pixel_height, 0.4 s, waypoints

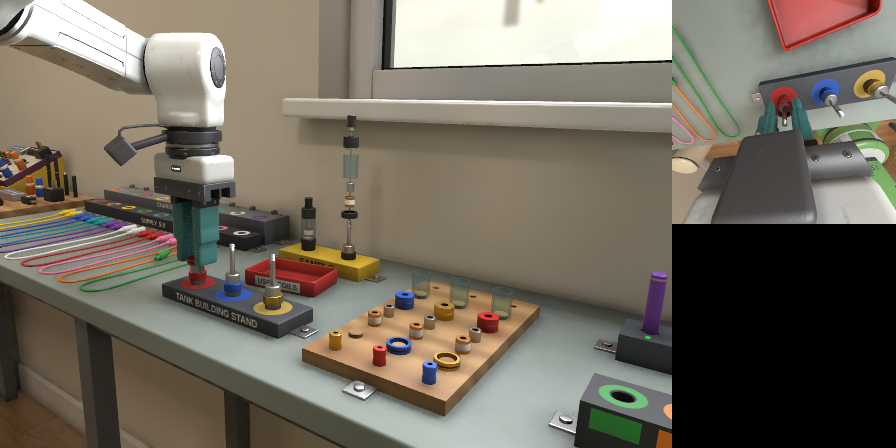R -172 187 635, 0 100 -1, 80 0 -60, 23. Base. Camera 246, 0 23 97, 100 -2 0

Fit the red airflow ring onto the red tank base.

R196254055500500500496 B500500500
